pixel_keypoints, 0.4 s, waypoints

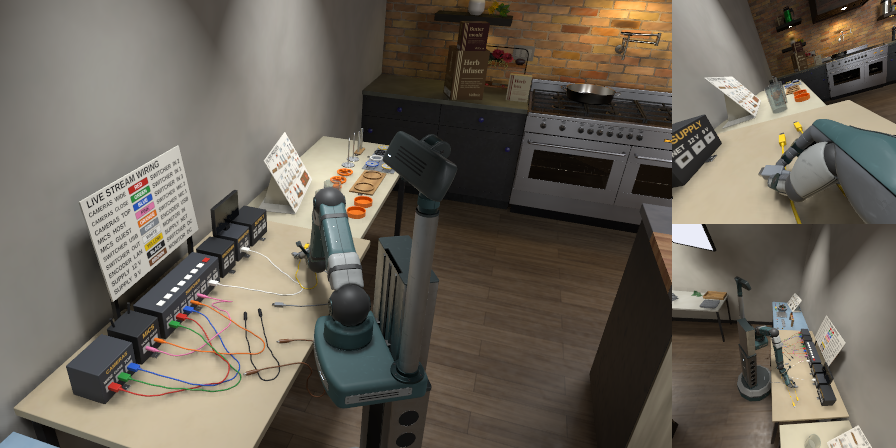R -149 125 2188, -70 20 68, 59 -37 72, 3, tips 16 34 124, 16 59 126, 6 44 65. Base. Camera 2043, 3 -88 -48

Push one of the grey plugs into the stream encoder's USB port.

R473512473451523474453521470t503527488i505471486m500500498 B500500500
